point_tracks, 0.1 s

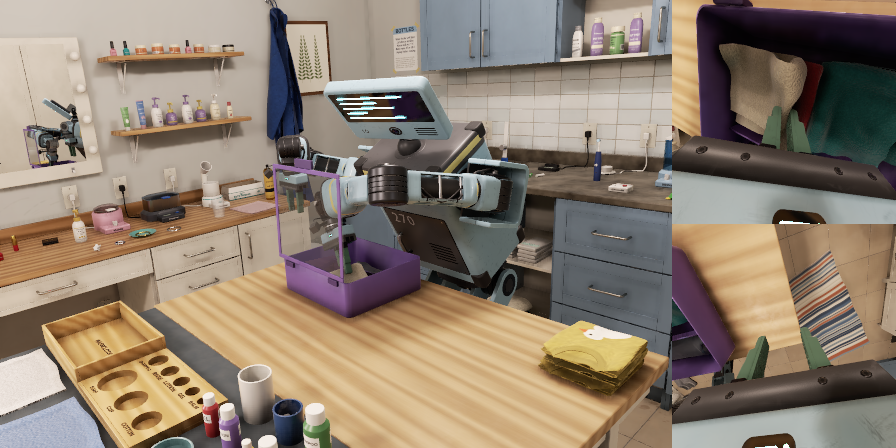R -137 -55 1810, 8 96 28, -60 -18 78, 45. L 30 133 1516, 24 96 -17, -52 27 81, 10. Base. Camera 619, -7 -96 -27
0: (291.6, 172.6, 1.776)
1: (300.3, 208.5, 1.784)
2: (290.0, 205.5, 1.835)
10: (335.3, 229.1, 1.536)
11: (342.6, 270.2, 1.528)
12: (348.0, 268.1, 1.504)
base: (0.000, 0.000, 0.000)

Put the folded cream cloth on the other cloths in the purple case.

10: (333.3, 231.0, 1.546)
11: (341.2, 271.6, 1.535)
12: (345.8, 269.7, 1.515)
